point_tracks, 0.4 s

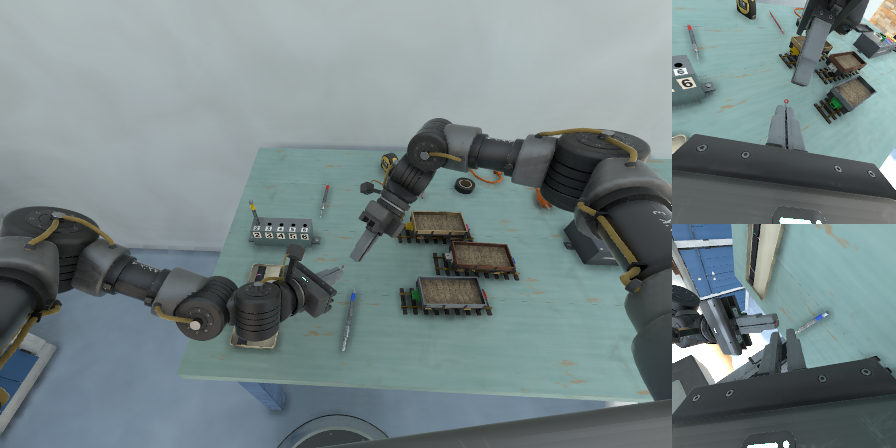R 48 69 638, -54 83 18, 48 13 87, 9. L 0 109 633, 61 -15 78, 74 46 -49, 1. Base. Head -6 50. Camera 1484, 0 -64 -76
0: (387.7, 208.7, 0.617)
1: (354.0, 253.9, 0.625)
2: (359.5, 254.4, 0.650)
10: (295.9, 291.1, 0.539)
11: (338.7, 275.5, 0.628)
12: (331.7, 270.4, 0.638)
base: (0.000, 0.000, 0.000)
head: (-0.109, 0.870)

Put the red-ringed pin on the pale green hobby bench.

0: (387.6, 208.7, 0.617)
1: (353.9, 253.9, 0.625)
2: (359.4, 254.4, 0.651)
10: (303.5, 288.5, 0.547)
11: (346.8, 271.7, 0.630)
12: (340.4, 266.0, 0.640)
